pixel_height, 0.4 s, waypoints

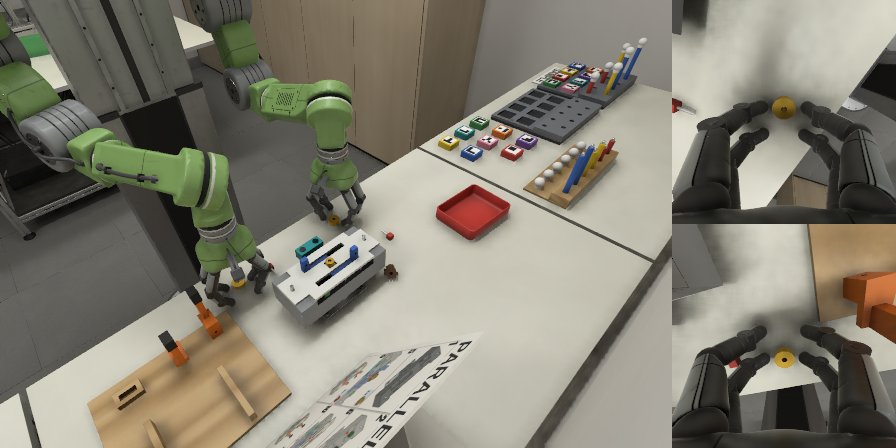R -209 566 426, 0 100 0, -87 0 -49, 36, tips 19 -26 147, 18 26 146, -18 26 147, -18 -26 147. L -29 566 620, 0 100 0, -91 0 42, 35, tips 18 25 146, 18 -25 146, -18 -26 147, -18 26 146. Base. Camera 582, -4 69 72, 100 6 0

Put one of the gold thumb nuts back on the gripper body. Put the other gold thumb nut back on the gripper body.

R240286017500500500482t500510500i500491500m500491500r500509500 L336212016499501500486t500493500i500507500m500509500r500491500 B501500499
